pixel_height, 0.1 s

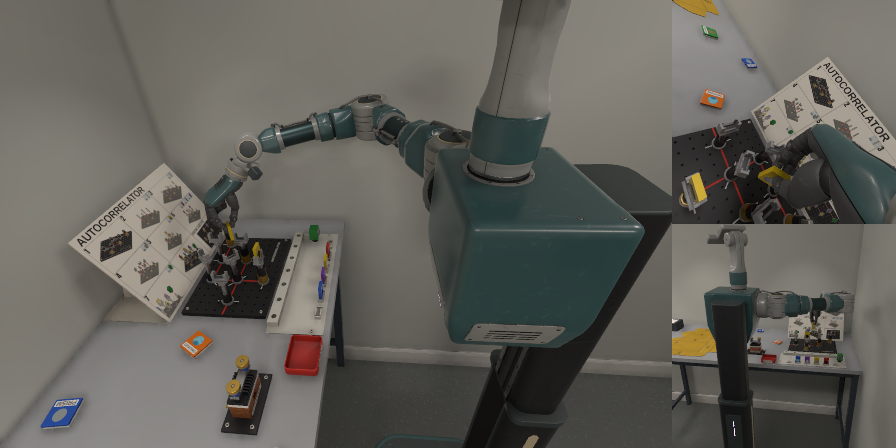R -323 517 761, 0 100 0, -89 0 -45, 4, tips 15 36 124, 24 55 125, 7 55 125, -10 42 56, -22 42 51. Base. Camera 698, -3 57 82, 100 5 0

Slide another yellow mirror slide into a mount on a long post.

R208228182500489500496t501511497i499494498m499495498r500500500l501499500 B500500500
